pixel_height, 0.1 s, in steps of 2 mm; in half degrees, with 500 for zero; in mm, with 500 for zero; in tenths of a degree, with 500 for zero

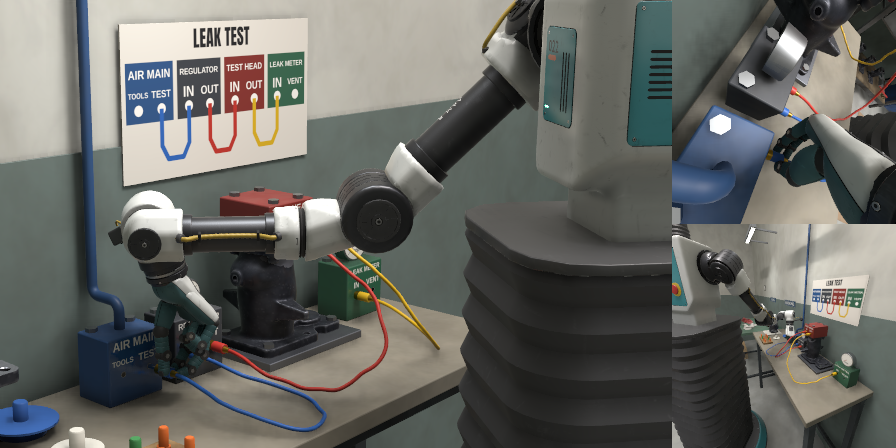R -227 559 1494, -22 93 -28, 74 35 58, 7, tips 13 35 124, 25 56 126, 6 57 126, -10 43 56, -22 42 51. Base. Camera 1411, 0 22 97, 100 -1 0

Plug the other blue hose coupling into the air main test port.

R167364427500500500493t509549470i492474487m499476485r500499500l500500500 B500500500
